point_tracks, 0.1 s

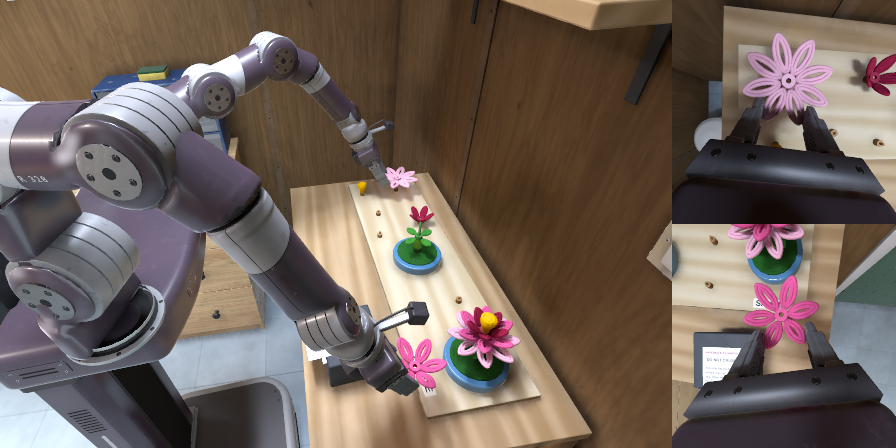R 99 233 604, 49 54 69, 40 56 -72, 57. L 143 -147 1147, 51 66 56, 2 64 -77, 56. Base. Camera 699, -5 -77 -63
0: (364.4, 344.3, 0.522)
1: (384.6, 348.3, 0.632)
2: (409.6, 388.6, 0.577)
10: (363.3, 144.6, 1.081)
11: (383.1, 181.7, 1.118)
12: (380.3, 168.3, 1.177)
base: (0.000, 0.000, 0.000)

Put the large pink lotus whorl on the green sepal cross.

0: (364.4, 344.6, 0.521)
1: (385.5, 349.9, 0.630)
2: (408.5, 387.1, 0.579)
10: (365.1, 141.0, 1.032)
11: (384.9, 179.9, 1.070)
12: (382.9, 167.2, 1.124)
